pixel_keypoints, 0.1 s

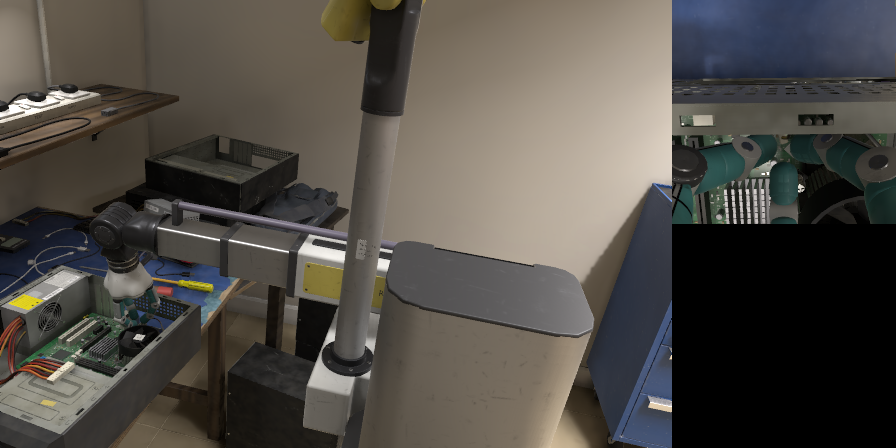R -434 205 1176, -4 82 57, 65 45 -61, 11, tips 0 -14 146, 12 6 146, -11 6 146. Camera 784, 10 -91 -41

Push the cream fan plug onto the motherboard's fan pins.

R293584505298639507305654504t500500500i501501500m500500500
